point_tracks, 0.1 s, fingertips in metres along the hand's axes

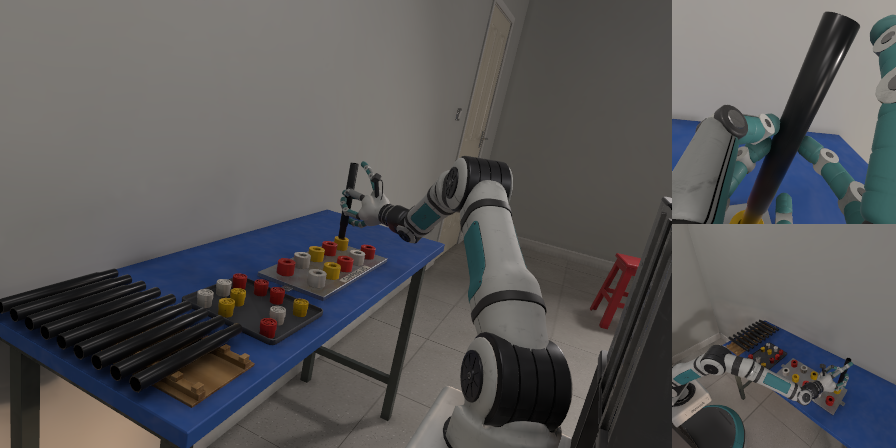R 40 -80 1449, -64 -35 68, 51 47 72, 66, tips 0 -18 146, 97 -32 140, 11 17 147, -50 68 147, -17 -7 147. Base. Camera 475, 17 -95 -26
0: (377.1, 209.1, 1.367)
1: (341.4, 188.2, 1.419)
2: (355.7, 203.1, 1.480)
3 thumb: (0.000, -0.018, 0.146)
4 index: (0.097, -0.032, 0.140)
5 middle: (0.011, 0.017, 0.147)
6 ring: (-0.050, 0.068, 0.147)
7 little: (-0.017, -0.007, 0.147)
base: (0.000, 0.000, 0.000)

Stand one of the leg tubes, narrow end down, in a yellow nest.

0: (376.9, 212.3, 1.369)
1: (342.5, 192.7, 1.426)
2: (354.3, 204.9, 1.477)
3 thumb: (0.000, -0.014, 0.145)
5 middle: (0.002, 0.004, 0.139)
7 little: (-0.011, -0.003, 0.144)
